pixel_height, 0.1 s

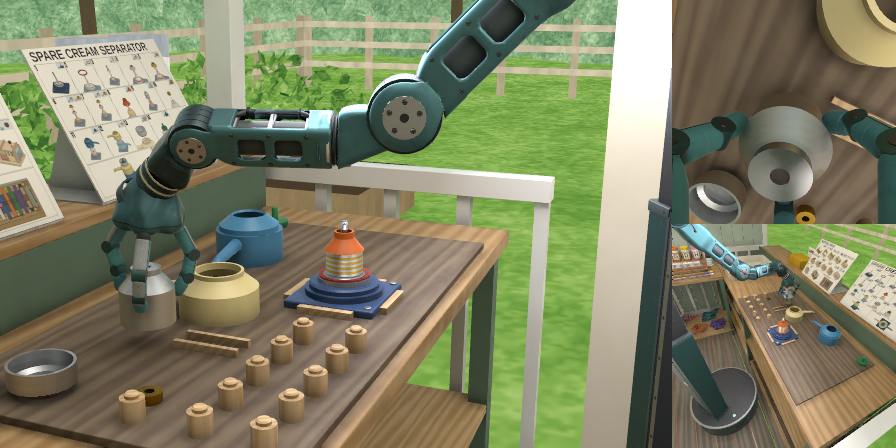R -262 396 1135, -10 99 6, 88 12 -46, 71, tips 0 -43 152, 39 23 152, -37 22 152. Base. Camera 491, 0 26 97, 100 0 0

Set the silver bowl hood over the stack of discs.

R174265121500507500485t500512497i485491496m513492497
